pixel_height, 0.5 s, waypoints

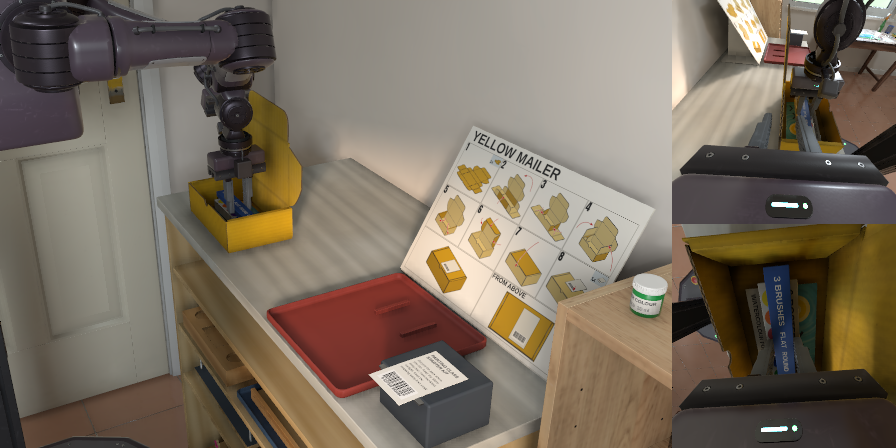R -203 701 1538, 0 100 0, 88 0 48, 27. L -206 584 1691, 42 42 -80, -88 -1 -47, 34. Base. Camera 748, 0 44 90, 100 0 0

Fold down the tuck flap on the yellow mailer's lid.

R238205045500500500512 L242127164500499500494 B500500500
